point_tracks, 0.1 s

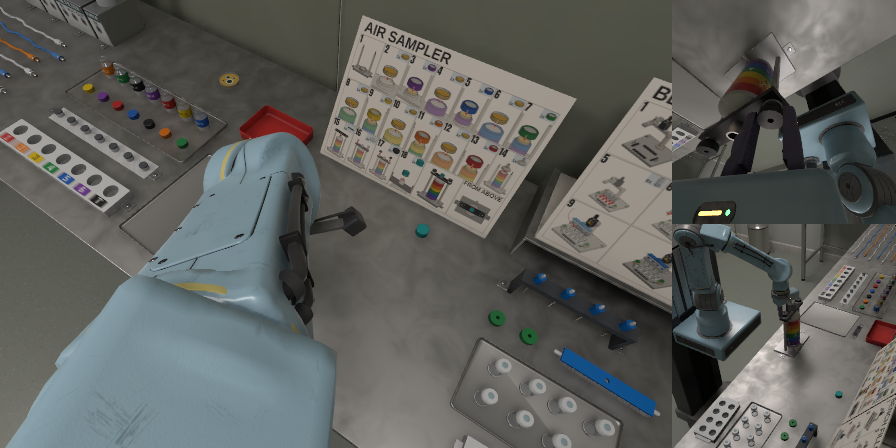R -68 68 480, -4 52 85, 57 71 -41, 27. Base. Camera 664, 4 -52 -86
0: (273.9, 229.1, 0.377)
1: (274.7, 261.3, 0.489)
2: (293.1, 289.0, 0.470)
base: (0.000, 0.000, 0.000)

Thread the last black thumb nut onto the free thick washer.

0: (273.8, 230.2, 0.379)
1: (275.5, 263.3, 0.490)
2: (292.0, 288.0, 0.473)
